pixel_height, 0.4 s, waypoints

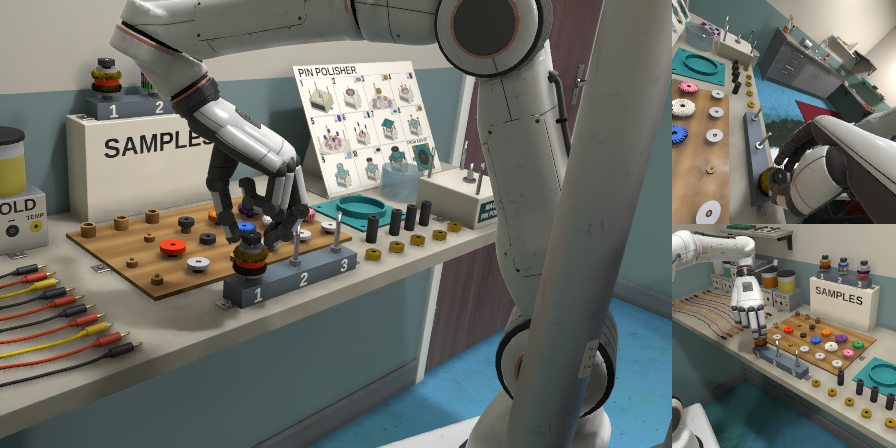R -82 364 884, 0 100 -1, 99 0 11, 30, tips 22 41 177, 34 92 178, 9 92 178, -14 58 89, -31 55 83. Base. Camera 463, 4 36 93, 100 -10 0

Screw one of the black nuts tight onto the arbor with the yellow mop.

R253230099500397500500t500500500i500500500m500500500r500500504l500500501 B500500500
